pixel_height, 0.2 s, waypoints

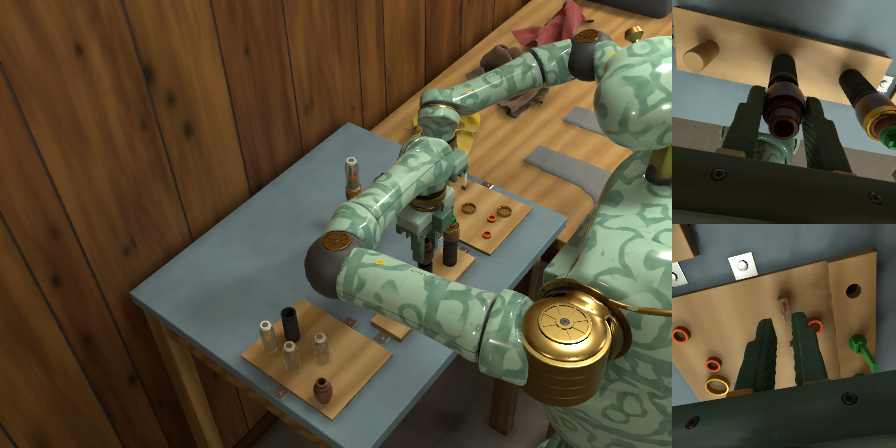R 131 1034 1155, 0 100 0, -76 0 65, 14. L 88 984 950, 0 100 0, 65 0 76, 31. Base. Camera 1097, -5 69 72, 100 8 0

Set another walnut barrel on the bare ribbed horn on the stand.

L424250108500500500469 B500500500
